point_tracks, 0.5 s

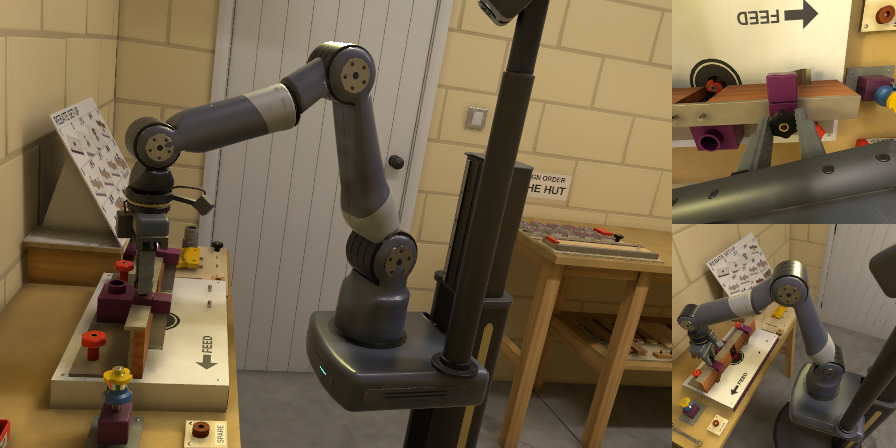R -306 92 956, -15 95 26, 41 30 -86, 27. Base. Camera 542, 15 -95 -26
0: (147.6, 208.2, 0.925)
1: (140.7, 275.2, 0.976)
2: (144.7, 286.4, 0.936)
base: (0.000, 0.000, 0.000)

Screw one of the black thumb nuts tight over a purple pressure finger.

0: (147.3, 208.4, 0.925)
1: (152.8, 278.6, 0.971)
2: (131.9, 283.1, 0.942)
